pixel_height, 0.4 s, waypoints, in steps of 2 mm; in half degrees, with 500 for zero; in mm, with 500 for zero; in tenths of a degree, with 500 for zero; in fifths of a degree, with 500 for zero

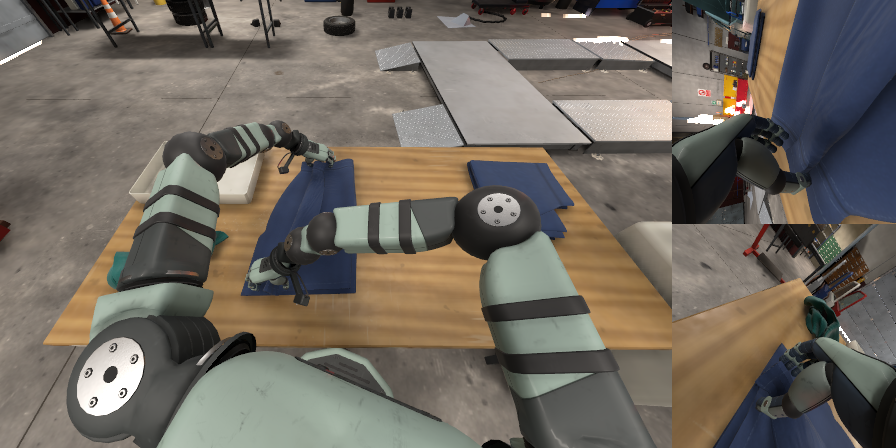R -157 546 197, -1 100 -1, -100 -1 1, 54, tips 13 6 104, 18 72 105, 3 72 105, -11 70 103. L -53 543 628, 4 90 43, -100 4 2, 53, tips 13 -7 104, 18 -72 105, 3 -72 105, -11 -70 103. Base. Head 20 55. Camera 1372, 0 82 57, 100 0 0

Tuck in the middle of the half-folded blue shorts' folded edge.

R252285413500500501499t500501500i500499500m500501500r500502500 L308164415500500500501t500500500i500500500m500499500r500498500 B500500500 E499500
